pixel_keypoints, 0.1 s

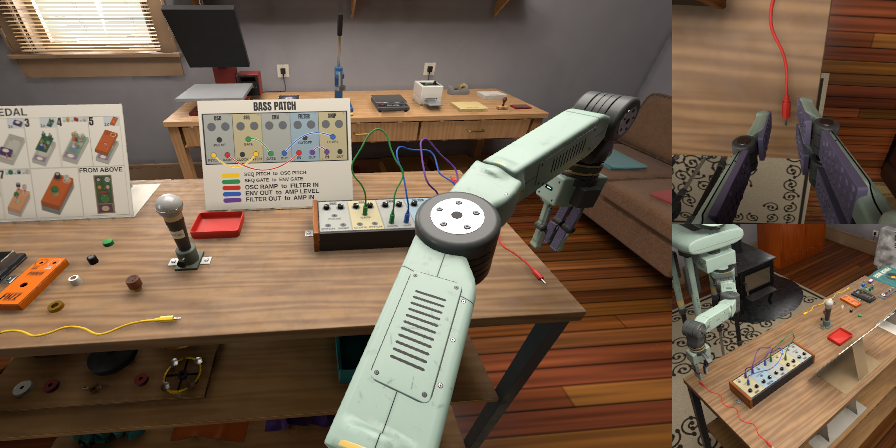R 432 31 632, 0 84 55, 99 -7 9, 23. Base. Head -4 36. Camera 1336, 0 -81 -59

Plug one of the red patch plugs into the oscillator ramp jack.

R727456523696534515715532514 B500500500
